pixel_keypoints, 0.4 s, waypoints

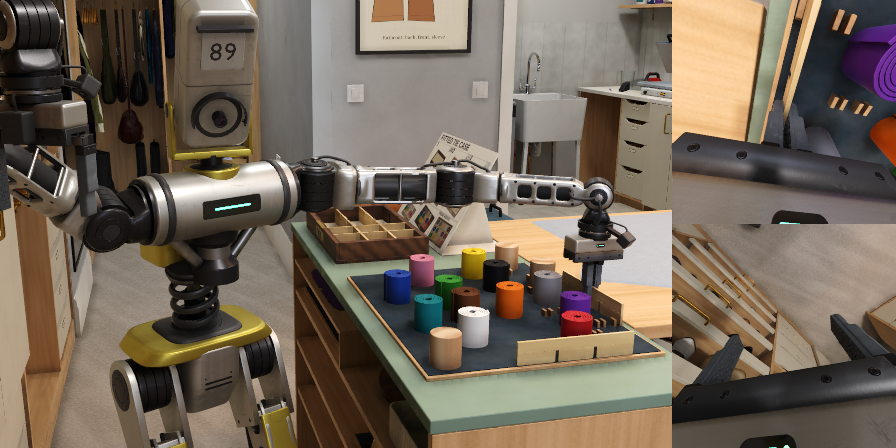R -351 -26 977, 1 97 25, 96 6 -28, 110. L 530 142 1690, 0 97 24, -97 6 -24, 4. Base. Camera 602, -1 -97 -24

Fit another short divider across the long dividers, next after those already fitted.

R200318500 L745465501738549501745548501 B500500500
